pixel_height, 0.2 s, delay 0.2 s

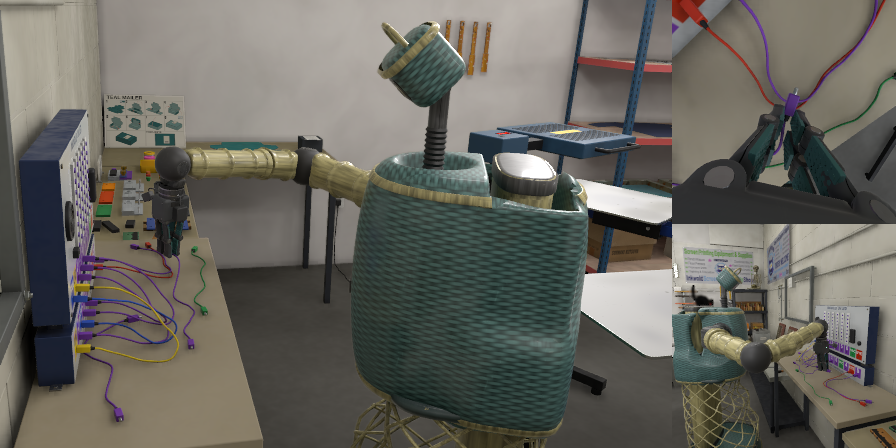R -407 601 1652, -9 99 8, 64 -1 77, 12. Base. Camera 694, 2 30 95, 100 -5 0

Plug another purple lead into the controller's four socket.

R150251095500439500488 B500500500
